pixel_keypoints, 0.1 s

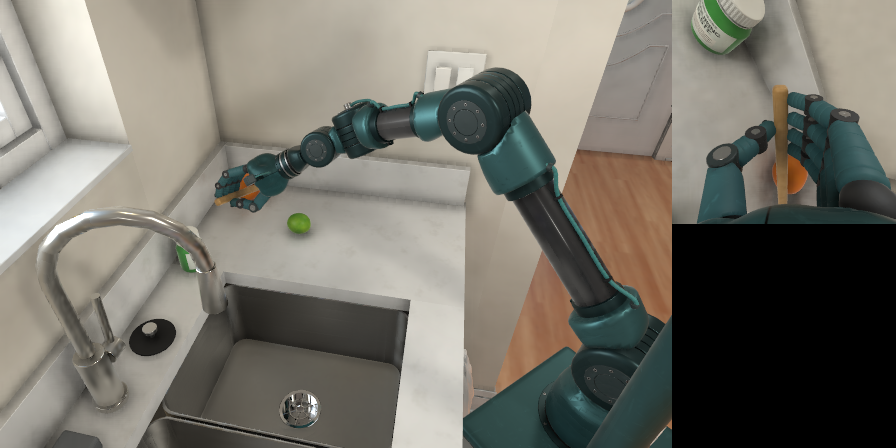R -233 -67 1086, -83 36 43, -44 -89 -9, 10, tips 0 -18 144, 35 11 147, 12 11 146, -12 10 146, -35 10 146. Camera 1643, -1 -78 -63

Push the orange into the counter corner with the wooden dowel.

R441421490401459492397447493t500521491i500488495m500490496r500492497l500491496
